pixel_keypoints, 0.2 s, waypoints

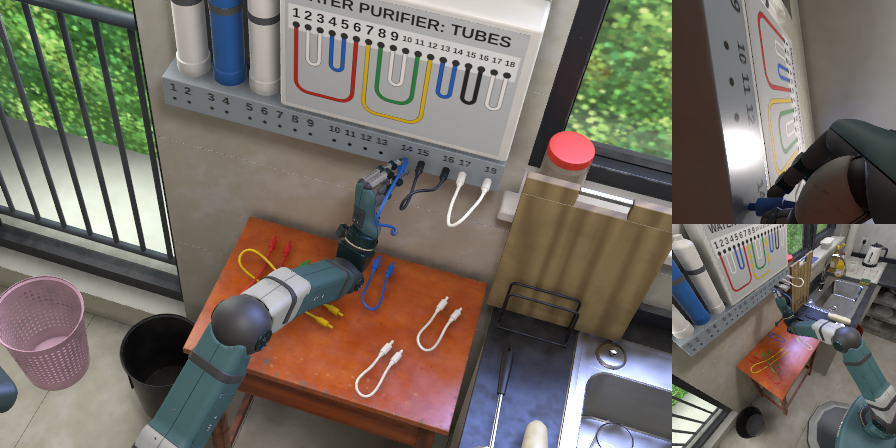R 122 -106 1665, 74 -65 15, -35 -57 -74, 2, tips 12 34 125, 18 57 127, 7 45 62. Base. Camera 1649, 4 -63 -78

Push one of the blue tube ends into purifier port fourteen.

R516477500563420499561412502t505526490i503474488m500500501 B500500500
